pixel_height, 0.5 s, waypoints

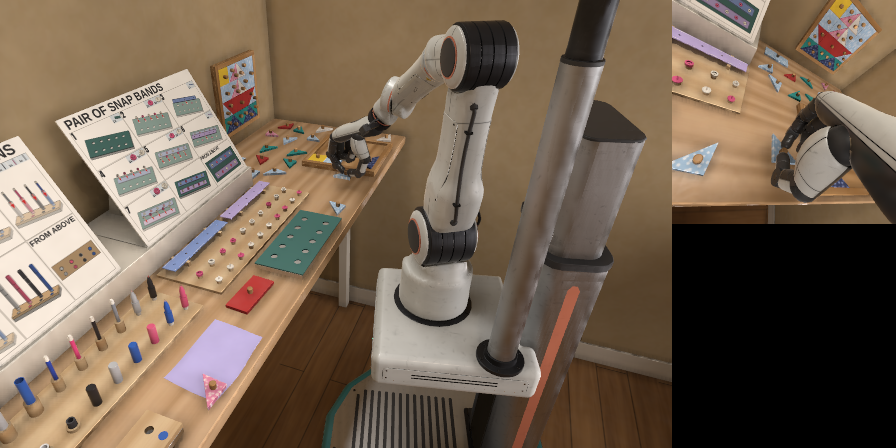R 30 598 1194, -4 100 4, -75 -5 66, 0, tips 24 51 155, 26 81 156, 9 62 99, -14 58 88, -31 56 79. Base. Camera 640, 0 54 84, 100 0 0

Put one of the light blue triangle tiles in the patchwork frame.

R340162059499539500500t500501499i500499499m500500500r500500500l500500500
